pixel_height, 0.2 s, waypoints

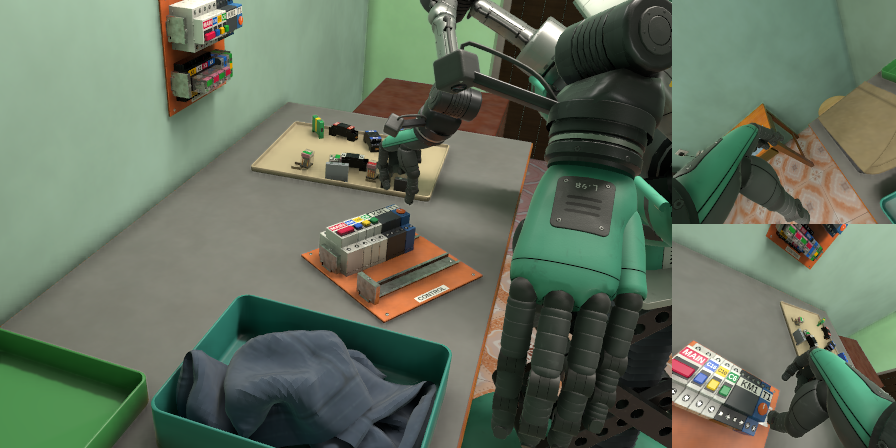R 130 522 1025, 3 100 1, -55 1 84, 32, tips 14 14 124, 15 76 126, 7 44 65, -10 42 58, -22 41 53. L 142 302 339, 1 100 -1, 34 1 94, 96, tips 15 12 123, 21 -106 124, 4 -106 125, -13 -107 122, -28 -104 102. Base. Camera 628, 2 50 86, 100 -4 0

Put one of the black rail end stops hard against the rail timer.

R394172113506523488509t501495500i500508500m500499506r500499503l501498503 L523361326 B500500500
